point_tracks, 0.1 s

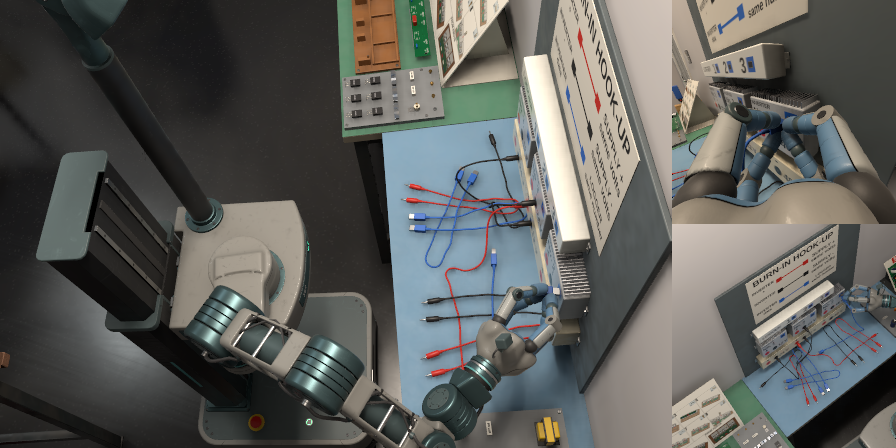R 366 129 1180, 68 -70 22, 59 70 39, 8, tips 0 -19 154, 10 0 151, 0 8 150, -15 0 153. Base. Camera 1377, -16 -47 -87
0: (502.0, 348.1, 1.153)
1: (541.4, 291.9, 1.175)
2: (548.9, 302.5, 1.186)
3: (0.000, -0.019, 0.154)
4: (0.010, 0.000, 0.151)
5: (0.000, 0.008, 0.150)
6: (-0.015, 0.000, 0.153)
base: (0.000, 0.000, 0.000)

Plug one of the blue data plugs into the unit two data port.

0: (503.2, 350.0, 1.150)
1: (544.8, 296.2, 1.173)
2: (550.2, 304.0, 1.180)
3: (0.000, 0.006, 0.138)
4: (-0.018, 0.000, 0.128)
5: (0.000, -0.019, 0.128)
6: (0.019, 0.000, 0.127)
